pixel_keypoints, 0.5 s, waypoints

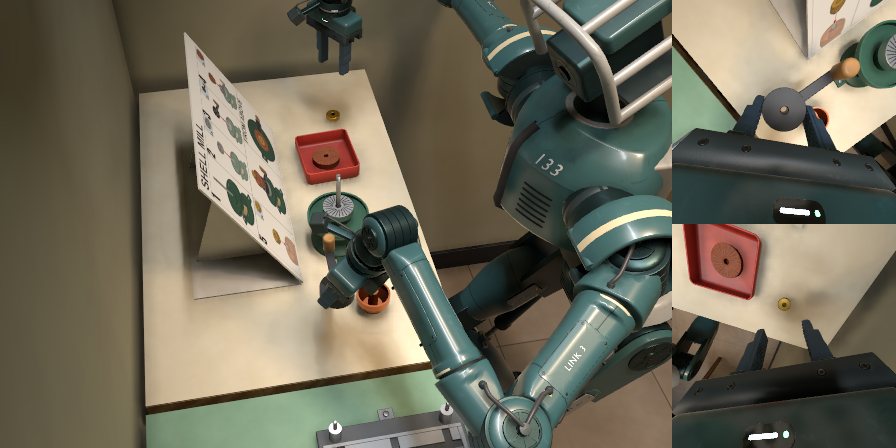R -5 -329 1562, -1 68 73, -70 -53 48, 49. L 3 101 1210, -33 44 84, 61 -58 54, 54. Base. Camera 1894, 0 -68 -73

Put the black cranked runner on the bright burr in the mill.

R497180500 L544408521526447516504479522 B500500500
